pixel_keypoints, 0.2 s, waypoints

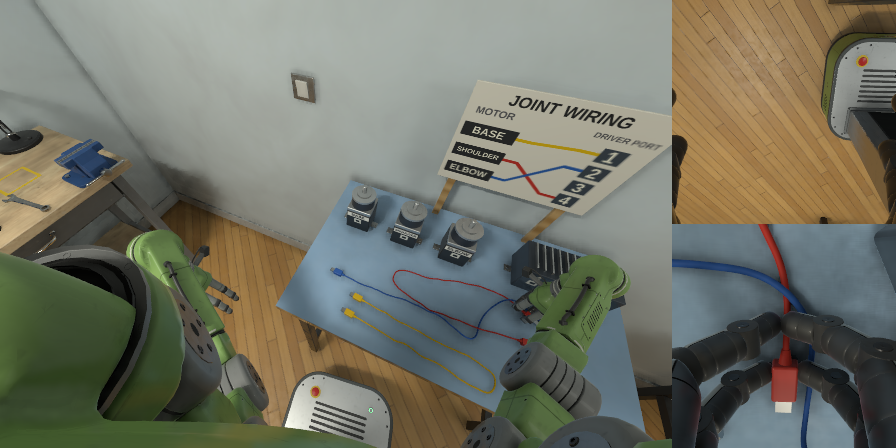R 556 252 756, -3 55 83, 82 -46 34, 0, tips 18 -9 145, 18 6 144, -18 15 147, -18 -15 147. L -357 203 707, 0 59 81, 96 21 -16, 126, tips 18 74 147, 18 -74 147, -18 -74 147, -18 74 147. Base. Camera 776, 0 -59 -81

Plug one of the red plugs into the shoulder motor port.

R711604506681629501686621505t500497502i500506502m500497500r500503499 L352580500
